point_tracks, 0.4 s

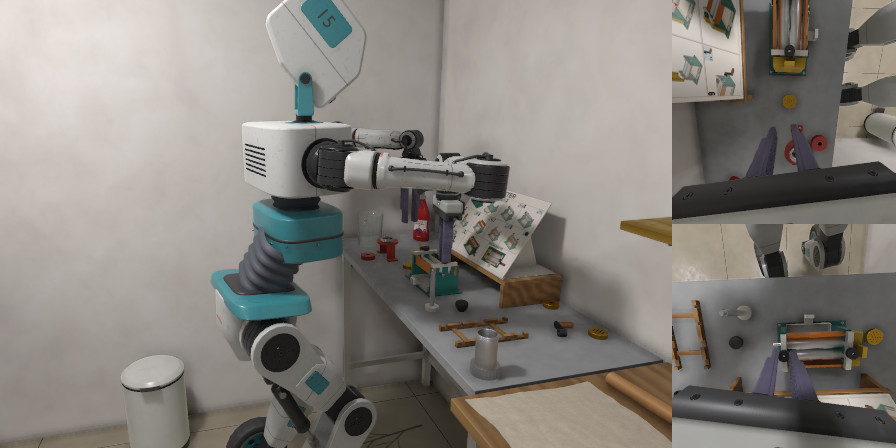R 305 91 1374, 1 97 24, -7 -24 97, 19. L 244 -18 1622, 1 97 24, -91 11 -40, 26. Base. Camera 536, -1 -97 -24
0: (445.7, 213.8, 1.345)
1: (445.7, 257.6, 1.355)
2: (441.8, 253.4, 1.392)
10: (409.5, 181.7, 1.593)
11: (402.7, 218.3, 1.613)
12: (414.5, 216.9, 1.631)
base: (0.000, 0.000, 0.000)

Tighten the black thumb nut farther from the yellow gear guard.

0: (445.7, 214.1, 1.345)
1: (446.4, 258.8, 1.348)
2: (441.1, 252.9, 1.400)
10: (409.5, 181.7, 1.594)
11: (402.7, 218.3, 1.613)
12: (414.5, 216.9, 1.632)
